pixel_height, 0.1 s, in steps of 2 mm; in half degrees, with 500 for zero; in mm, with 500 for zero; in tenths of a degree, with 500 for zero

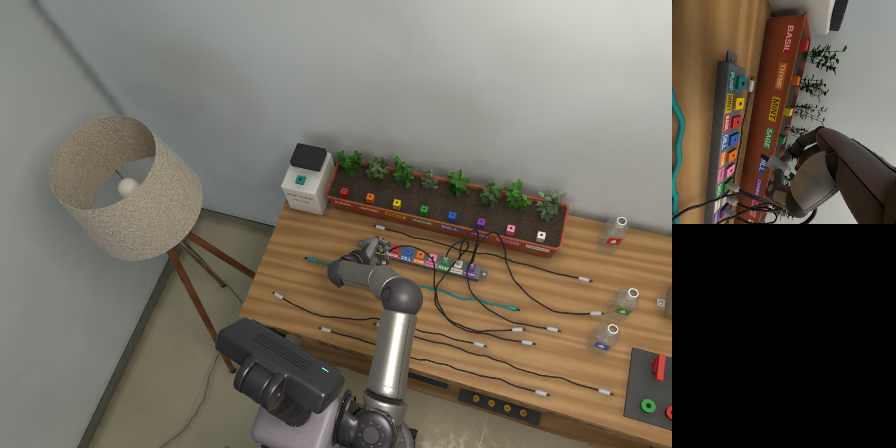R -65 1509 652, 76 65 0, 3 -3 100, 3, tips 15 28 90, 15 48 91, 5 38 52, -8 36 47. Base. Camera 2460, -13 89 45, 99 15 0

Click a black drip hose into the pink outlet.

R411250462499498484497t501508496i501493497m500500500r500500500 B500500500
